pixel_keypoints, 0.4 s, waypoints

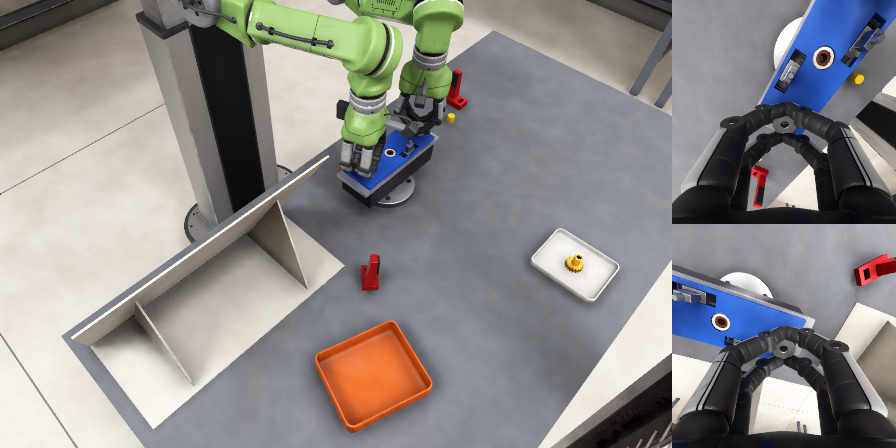R 50 -108 970, -1 61 80, -42 72 -55, 0, tips 19 -3 144, 18 5 145, -18 6 145, -18 -7 145. L 163 -198 1040, -1 60 80, -96 -22 16, 0, tips 20 5 145, 18 -2 144, -18 -5 145, -18 3 144. Base. Camera 828, 1 -60 -80

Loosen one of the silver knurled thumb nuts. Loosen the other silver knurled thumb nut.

R529338500533405502518419498t500486503i500512502m500512502r500491502 L589276499572345504588357494t499511501i500485503m500488502r500516503 B500500500
